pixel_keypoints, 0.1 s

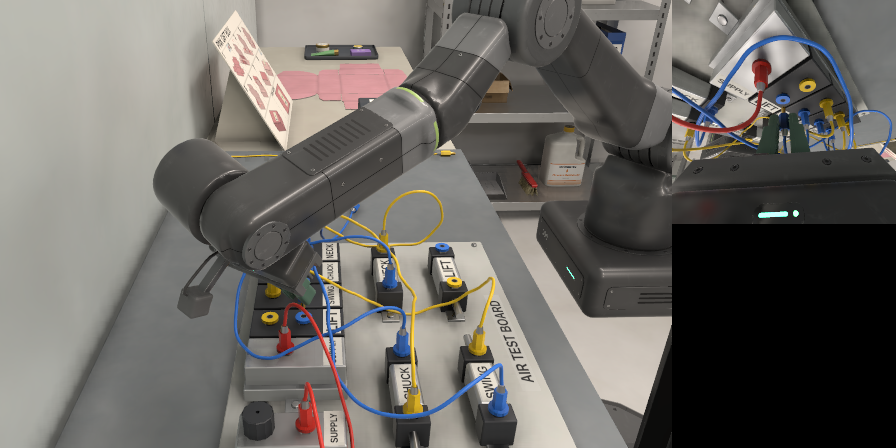R -46 80 748, 33 50 80, -82 -27 51, 12. Base. Camera 524, 0 -88 -47

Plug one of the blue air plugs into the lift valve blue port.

R418530502468603506455596498 B500500500
